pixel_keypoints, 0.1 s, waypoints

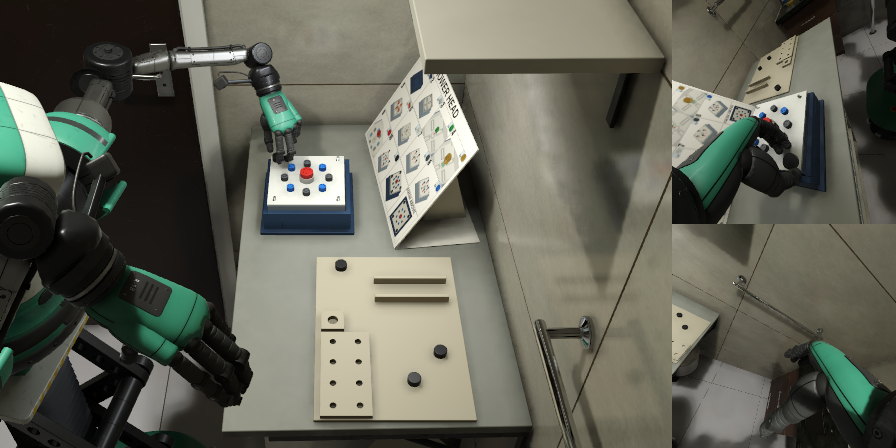R -151 139 733, -1 72 69, 98 14 -13, 96, tips 15 -12 123, 21 106 124, 4 106 125, -13 107 122, -28 104 102. L -135 -166 1704, -2 73 69, -53 -59 61, 33, tips 21 -22 124, 24 -70 125, 5 -70 124, -10 -41 59, -21 -40 54. Base. Camera 1154, 1 -72 -69

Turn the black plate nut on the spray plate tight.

R331588500294693500404722500t500500500 L440317489436373491449394488t496502500i499497500m501496501r500501505l501500504 B500500500
